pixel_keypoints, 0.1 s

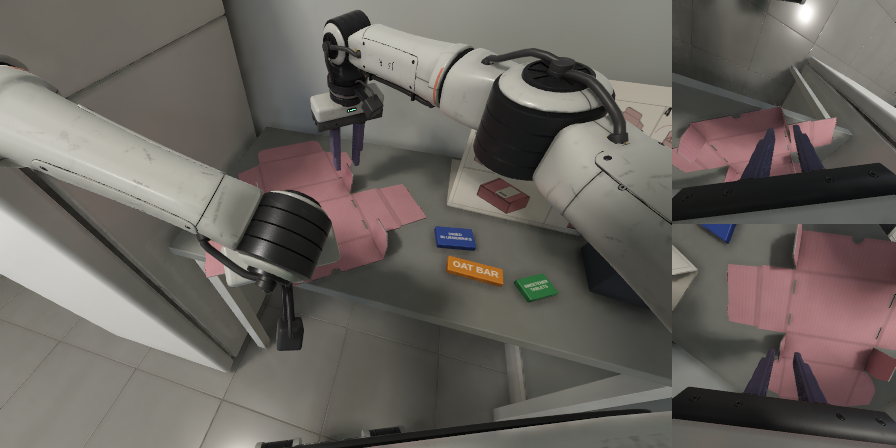R 24 -145 639, 2 53 85, -95 28 -15, 34. L -94 69 469, -21 23 95, -95 20 -25, 34. Base. Head -6 50. Camera 492, 0 -64 -77

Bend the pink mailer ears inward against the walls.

R509340501520401501498409501 L446546500428565500460554500 B500500500 E500500
